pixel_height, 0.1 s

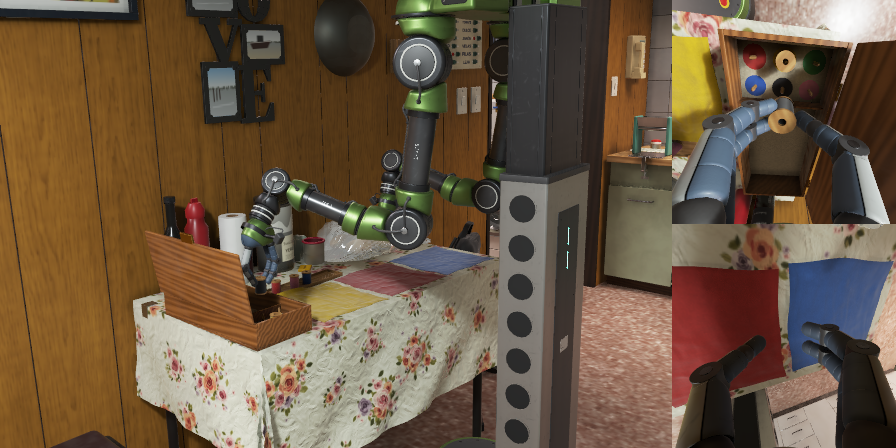R 180 529 2146, 22 95 22, 66 -31 68, 39, tips 0 -29 145, 12 27 147, -12 27 147. L -206 503 1630, 0 100 0, -70 0 -71, 20, tips 0 19 145, 12 -16 147, -12 -19 146. Base. Camera 647, -1 22 98, 100 3 0

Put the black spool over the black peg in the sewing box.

R396234118500500500501t500500500i500500500m500500500 L260279140500500500486t500491497i500507498m500509497
